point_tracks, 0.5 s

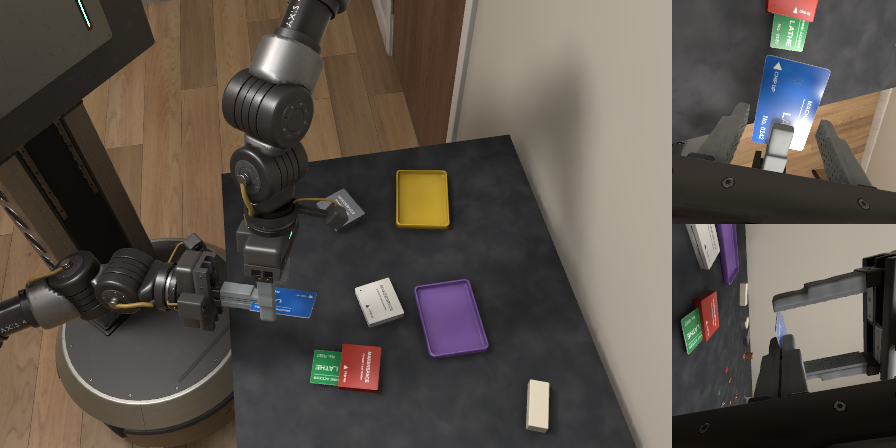R -101 107 935, 98 11 -14, 2 -82 -57, 0. L -86 99 927, -2 82 57, -17 56 -81, 66. Camera 955, -4 -58 -82
0: (183.4, 287.6, 0.951)
1: (264.1, 303.6, 0.940)
2: (263.5, 293.0, 0.929)
10: (271.0, 223.5, 0.858)
11: (266.2, 313.8, 0.892)
12: (281.4, 274.0, 0.961)

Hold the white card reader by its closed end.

10: (306.0, 217.9, 0.849)
11: (299.9, 313.7, 0.878)
12: (313.1, 263.3, 0.963)
